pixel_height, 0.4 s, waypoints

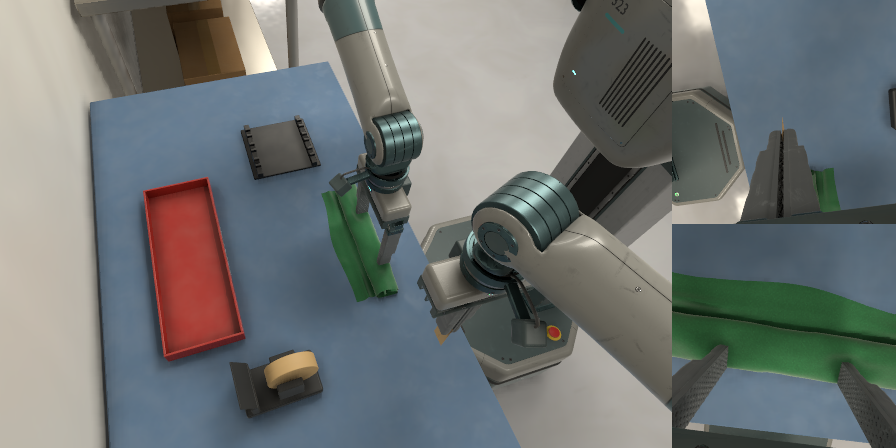R 107 730 458, 0 100 0, -31 0 95, 110. L 184 584 222, 0 100 0, -96 0 -30, 2. Base. Camera 756, 4 84 55, 100 -5 0

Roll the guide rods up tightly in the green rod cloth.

R369234019500500500500 L447322173500500500498
